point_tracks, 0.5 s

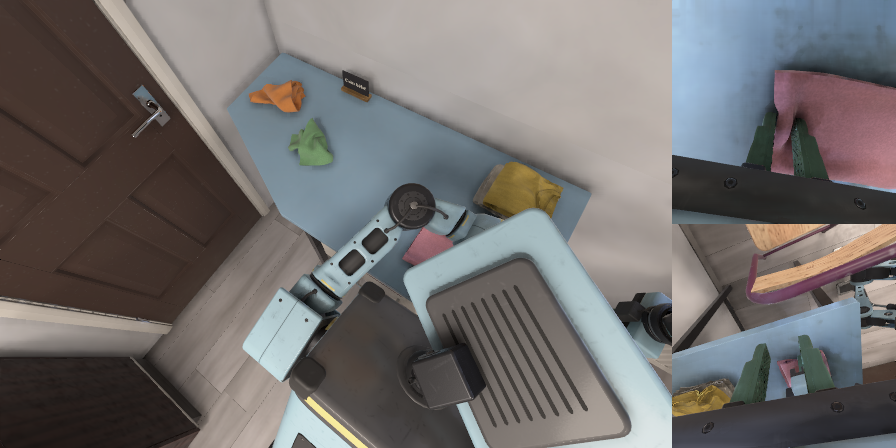R 560 209 670, -4 28 96, -65 72 -24, 31. L 431 178 868, 2 32 95, -81 -55 20, 18. Base. Camera 1746, -10 -38 -92
0: (658.4, 323.4, 0.555)
1: (606.1, 312.8, 0.676)
2: (595.1, 331.9, 0.664)
10: (515.6, 282.3, 0.754)
11: (486.4, 284.2, 0.872)
12: (499.1, 292.5, 0.864)
base: (0.000, 0.000, 0.000)

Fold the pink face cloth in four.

0: (658.3, 323.3, 0.555)
1: (606.0, 312.8, 0.676)
2: (595.1, 331.9, 0.664)
10: (512.7, 281.1, 0.759)
11: (485.5, 284.3, 0.876)
12: (495.2, 290.5, 0.870)
